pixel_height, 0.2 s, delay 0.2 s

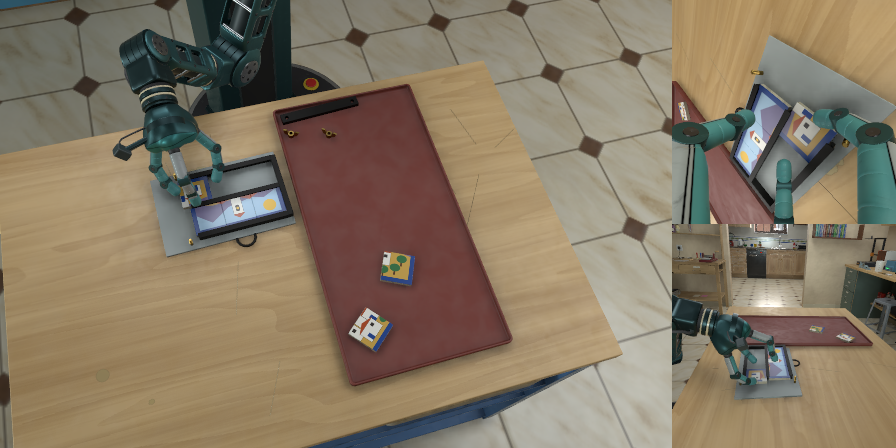R -202 985 535, 29 81 -51, -16 56 81, 71, tips 0 -43 152, 38 22 152, -38 22 153. Base. Camera 1028, 5 90 43, 100 -5 0

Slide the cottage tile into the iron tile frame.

R210182042500500500499t500500500i500500500m501500500 B500500500
